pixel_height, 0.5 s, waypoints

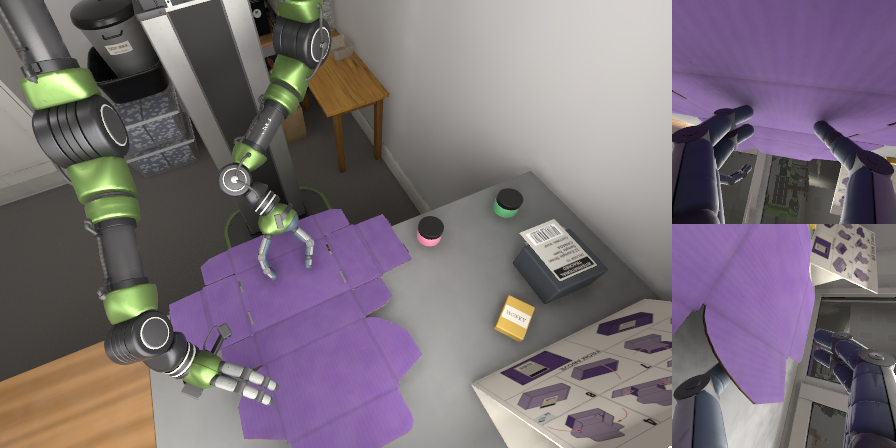R -188 684 97, 88 38 -30, 38 -92 -6, 67, tips 0 -43 146, 12 41 147, -12 41 147. L -169 731 374, 16 69 -71, 95 9 30, 66, tips 0 42 145, 12 -41 146, -12 -41 147. Base. Camera 753, -7 83 56, 100 8 0

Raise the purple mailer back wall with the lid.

R241380158494470487498t500502500i500500500m500500500 L290267015501500502499t500499500i500499501m500500500 B500500500
